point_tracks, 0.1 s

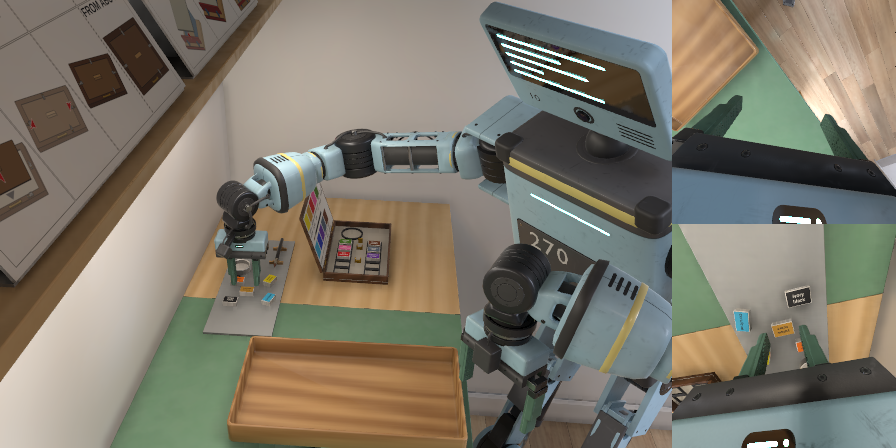R -208 126 1543, 1 85 53, -100 -4 7, 42. L 229 248 964, -1 86 51, 56 43 -71, 110. Base. Camera 949, 1 -86 -51
0: (240.1, 234.3, 1.480)
1: (257.7, 278.7, 1.541)
2: (231.1, 277.5, 1.546)
10: (506.4, 330.7, 0.902)
11: (529.6, 424.8, 0.918)
12: (463.4, 369.3, 1.010)
base: (0.000, 0.000, 0.000)

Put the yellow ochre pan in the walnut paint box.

0: (240.9, 239.7, 1.489)
1: (258.7, 283.6, 1.550)
2: (231.6, 282.6, 1.554)
10: (506.3, 330.7, 0.902)
11: (529.4, 424.8, 0.918)
12: (463.3, 369.3, 1.010)
